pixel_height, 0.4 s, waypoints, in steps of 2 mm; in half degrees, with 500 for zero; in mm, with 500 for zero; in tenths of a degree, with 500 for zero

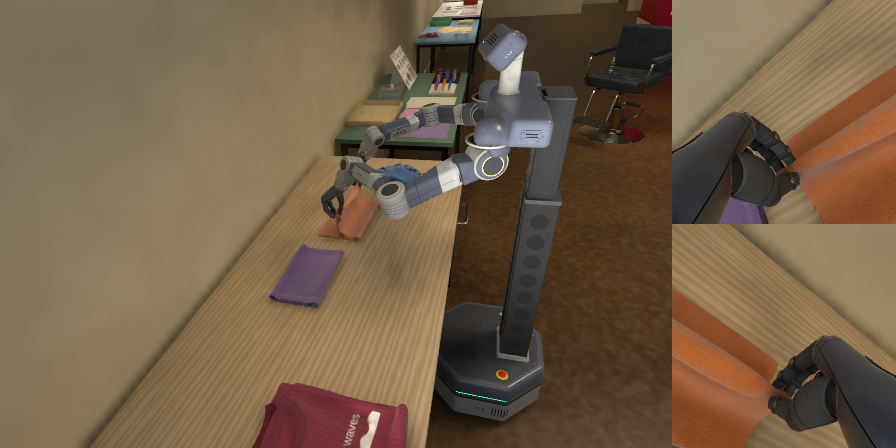R 18 872 1687, 13 99 -5, -92 14 36, 4, tips 17 35 124, 21 55 126, 4 55 125, -12 48 121, -28 50 109. L -74 871 1452, 13 99 -5, 92 -14 -36, 4, tips 17 -35 124, 22 -55 125, 4 -54 124, -13 -48 122, -27 -50 110. Base. Camera 1801, -5 54 84, 100 9 0

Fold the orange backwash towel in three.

R352188449502500504496t500519493i499489495m500496498r500501500l500501500 L329217450499500496496t501481493i499511496m500504498r500500500l500499500 B500500500
